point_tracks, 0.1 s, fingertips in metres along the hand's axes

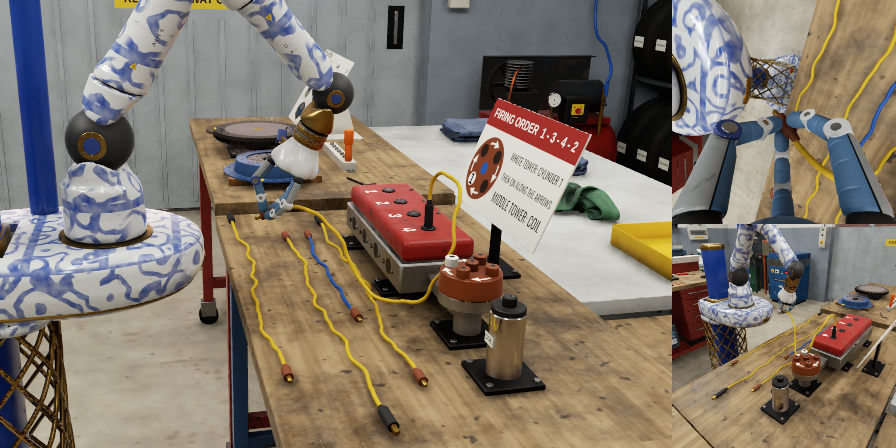R -125 -27 1489, -48 81 33, 88 47 10, 10, tips 0 -11 143, 13 4 144, -13 4 145. Base. Camera 1437, 2 -95 -31
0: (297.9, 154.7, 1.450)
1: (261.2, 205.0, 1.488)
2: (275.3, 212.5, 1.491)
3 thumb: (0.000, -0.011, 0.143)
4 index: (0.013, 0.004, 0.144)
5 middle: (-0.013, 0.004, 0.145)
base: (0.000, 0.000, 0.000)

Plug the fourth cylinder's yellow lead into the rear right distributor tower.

0: (301.5, 148.7, 1.406)
1: (269.7, 205.9, 1.437)
2: (279.9, 210.1, 1.441)
3 thumb: (0.000, -0.007, 0.141)
4 index: (0.001, 0.001, 0.138)
5 middle: (0.000, 0.000, 0.138)
